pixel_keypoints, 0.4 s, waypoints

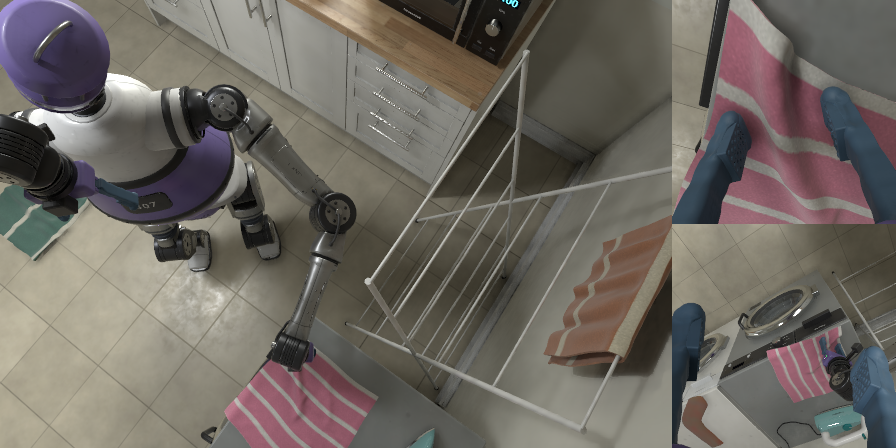R -398 -30 750, 1 28 96, 99 -16 4, 100. L -98 341 1190, 1 29 96, 100 1 -1, 51. Camera 2104, -1 -28 -96

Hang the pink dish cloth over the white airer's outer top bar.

R219432500 L457689504472689504452690503
